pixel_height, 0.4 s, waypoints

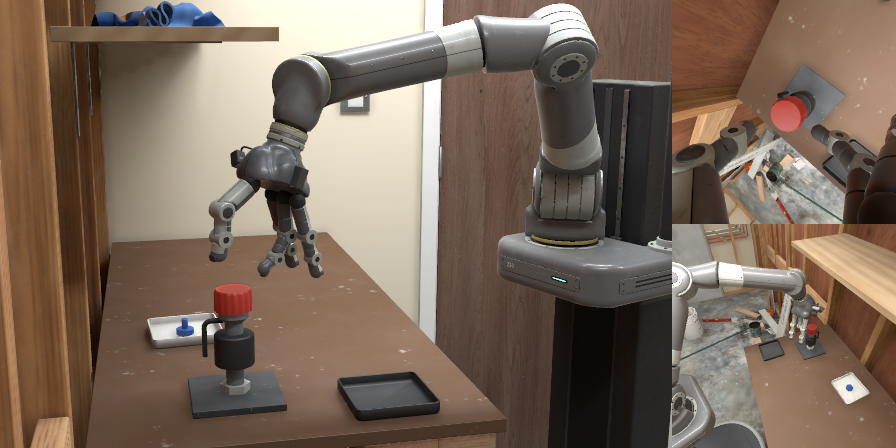R -138 322 1298, -34 92 -22, 66 39 64, 70, tips 0 -48 176, 30 125 157, 0 46 178, -30 125 157. Base. Camera 547, 0 21 98, 100 0 0

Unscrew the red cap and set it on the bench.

R235263213485574473501t500500500i500500500m500500500r500500500 B500500500
